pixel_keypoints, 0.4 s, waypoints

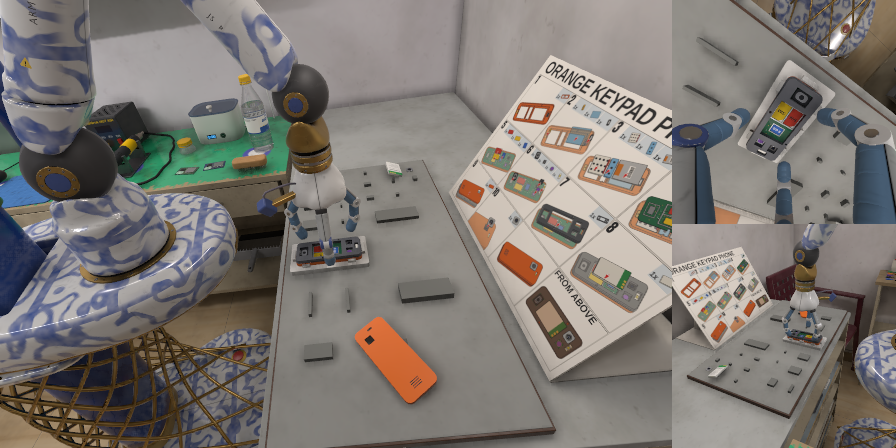R -15 24 603, 12 77 63, -9 -62 78, 85, tips 0 -51 146, 44 25 147, -43 25 147. Base. Camera 453, -12 -77 -63

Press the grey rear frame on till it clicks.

R483445467502568459487501482t500493500i507504500m493504500 B500500500
